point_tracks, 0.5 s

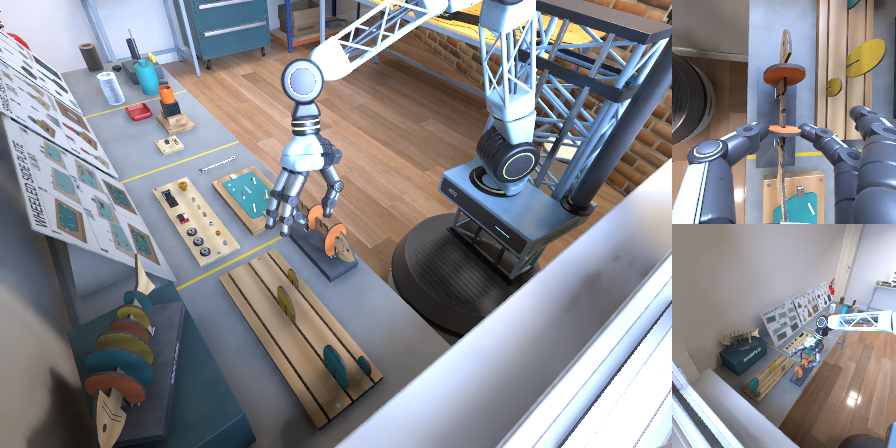R -48 -26 835, 7 93 37, -80 28 -54, 37, tips 0 -32 175, 30 94 176, 0 29 177, -30 97 176. Camera 1439, 2 -71 -71
0: (308.2, 159.0, 0.791)
1: (323.9, 208.3, 0.851)
2: (302.9, 215.0, 0.820)
3: (0.000, -0.032, 0.175)
4: (0.030, 0.094, 0.176)
5: (0.000, 0.029, 0.177)
6: (-0.030, 0.097, 0.176)

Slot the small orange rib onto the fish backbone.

0: (308.4, 162.6, 0.798)
1: (321.3, 212.2, 0.853)
2: (305.8, 217.2, 0.831)
3: (0.000, -0.013, 0.169)
5: (0.000, 0.002, 0.168)
6: (-0.030, 0.096, 0.176)
